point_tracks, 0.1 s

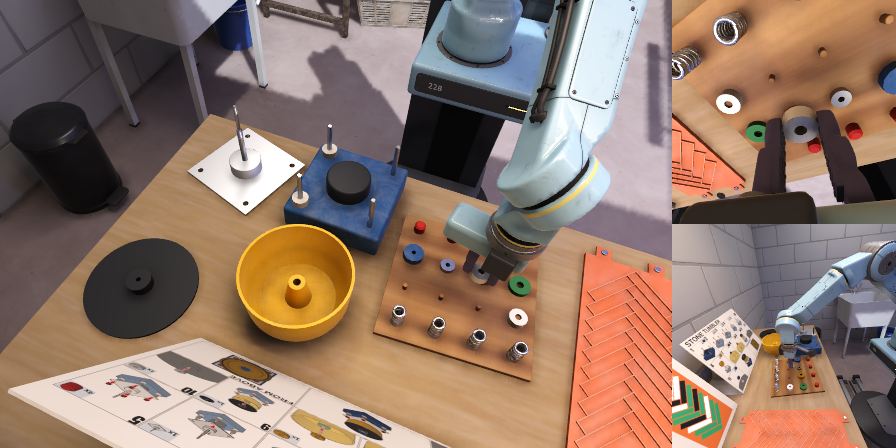R 209 68 598, -3 58 81, -83 -47 31, 24. Base. Camera 605, 3 -58 -82
0: (522.6, 221.8, 0.500)
1: (504.9, 281.9, 0.591)
2: (474.4, 265.5, 0.604)
base: (0.000, 0.000, 0.000)

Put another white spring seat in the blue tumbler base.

0: (505.2, 176.3, 0.500)
1: (481.8, 239.0, 0.595)
2: (468.0, 231.8, 0.601)
